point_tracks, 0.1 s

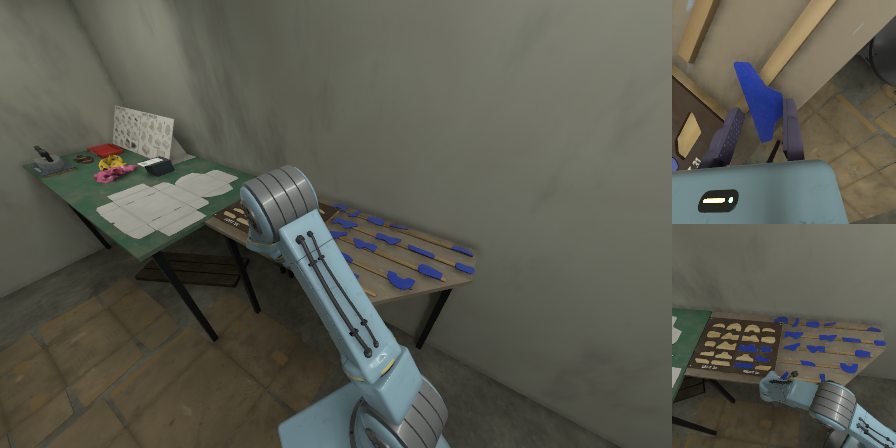R -130 145 790, 41 53 74, 36 66 -67, 48. Head -26 38. Camera 620, 0 -79 -62
0: (277.6, 248.9, 0.701)
1: (295.8, 256.8, 0.813)
2: (300.5, 271.7, 0.768)
head: (-0.455, 0.663)

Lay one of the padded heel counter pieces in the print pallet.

0: (277.7, 248.9, 0.701)
1: (296.2, 257.9, 0.809)
2: (300.2, 270.4, 0.771)
